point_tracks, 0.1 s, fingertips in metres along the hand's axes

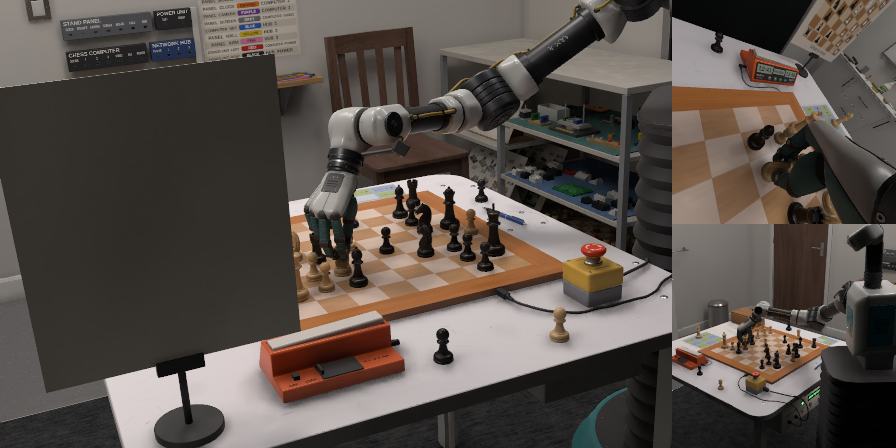R 9 48 1466, 8 94 33, -48 33 -81, 8, tips 15 31 125, 24 54 127, 6 54 125, -10 43 57, -22 41 52. Base. Camera 591, -7 -94 -33
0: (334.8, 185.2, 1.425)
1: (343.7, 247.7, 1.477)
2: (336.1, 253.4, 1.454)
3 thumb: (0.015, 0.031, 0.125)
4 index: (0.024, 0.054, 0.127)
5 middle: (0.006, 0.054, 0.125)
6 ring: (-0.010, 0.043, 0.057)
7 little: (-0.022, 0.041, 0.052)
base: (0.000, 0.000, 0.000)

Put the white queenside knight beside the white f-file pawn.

0: (334.9, 186.3, 1.426)
1: (344.6, 248.1, 1.480)
2: (335.4, 255.0, 1.452)
3 thumb: (0.015, 0.027, 0.125)
4 index: (0.024, 0.059, 0.127)
5 middle: (0.006, 0.058, 0.125)
6 ring: (-0.010, 0.043, 0.056)
7 little: (-0.022, 0.042, 0.051)
